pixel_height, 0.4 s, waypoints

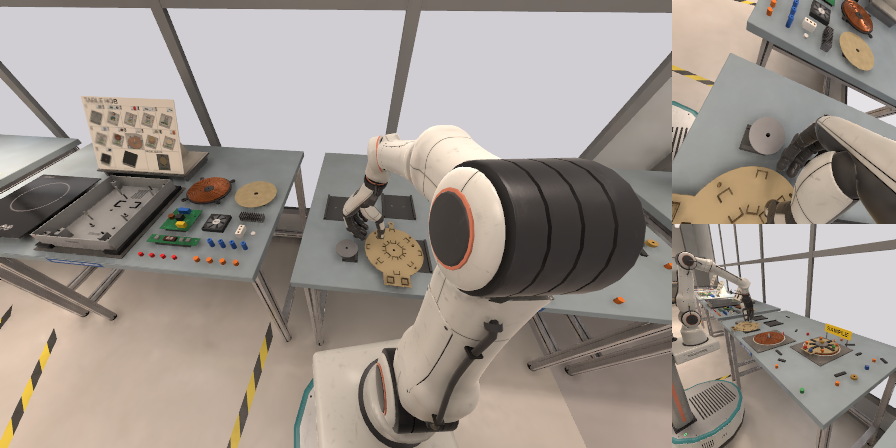R 117 573 488, 43 89 -17, -80 46 39, 46, tips 21 33 177, 30 100 178, 6 101 178, -18 101 172, -39 104 155. Base. Head -8 47. Camera 631, 0 73 68, 100 0 0

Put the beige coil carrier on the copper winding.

R368236039489502486499t500500500i500500500m500501500l500500500 B500500500 E501500
